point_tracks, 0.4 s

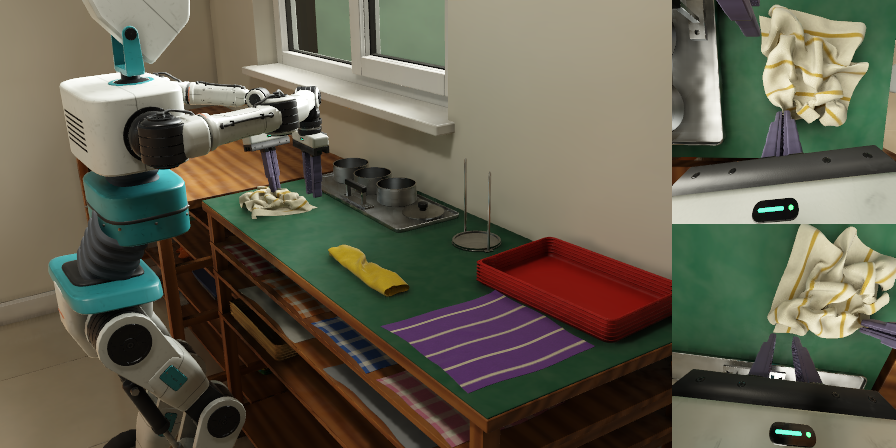R -61 -91 2114, 6 93 36, -48 -29 83, 30. L -177 -106 2230, 17 97 19, -80 25 -55, 2. Base. Camera 702, -5 -93 -35
0: (309.8, 147.8, 2.070)
1: (317.0, 192.2, 2.093)
2: (308.7, 187.6, 2.134)
10: (266.3, 145.8, 2.207)
11: (270.9, 187.3, 2.224)
12: (277.2, 185.6, 2.236)
base: (0.000, 0.000, 0.000)

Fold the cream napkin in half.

0: (309.1, 152.5, 2.075)
1: (316.4, 196.8, 2.097)
2: (308.1, 192.1, 2.138)
10: (266.3, 145.8, 2.207)
11: (271.2, 187.2, 2.224)
12: (277.0, 185.7, 2.235)
